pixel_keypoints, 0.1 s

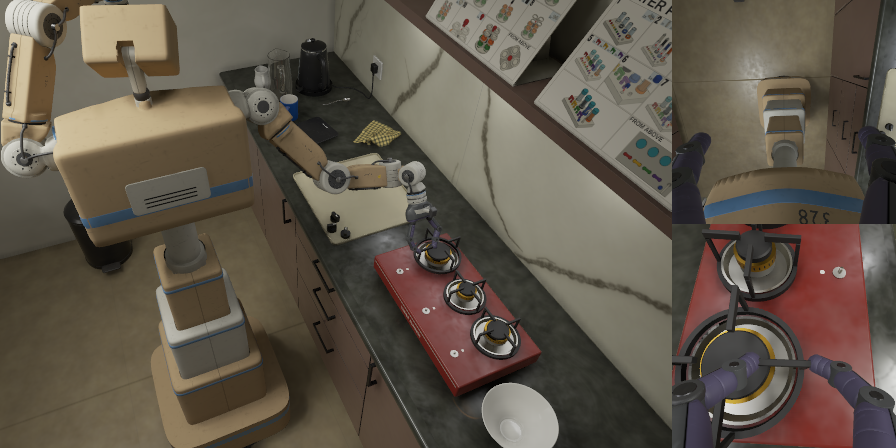R 281 72 1588, 22 95 23, -90 29 -32, 41, tips 0 -29 145, 0 28 146. L -585 -472 1461, -3 70 71, 91 -27 31, 126, tips 0 75 146, 0 -74 147. Base. Camera 1333, 3 -70 -72

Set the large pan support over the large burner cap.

R582480502595531501582537504t500535484i500452474 L285192500322247500270260500 B500500500
